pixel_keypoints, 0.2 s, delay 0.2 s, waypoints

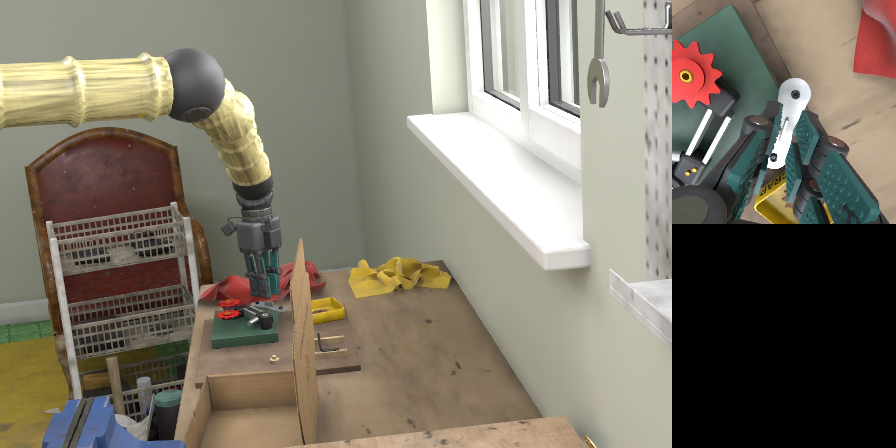R -148 132 2118, 9 97 25, 65 -24 72, 16. Base. Camera 720, -9 -96 -25

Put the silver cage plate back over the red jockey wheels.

R426524502425610501439602503 B500500500
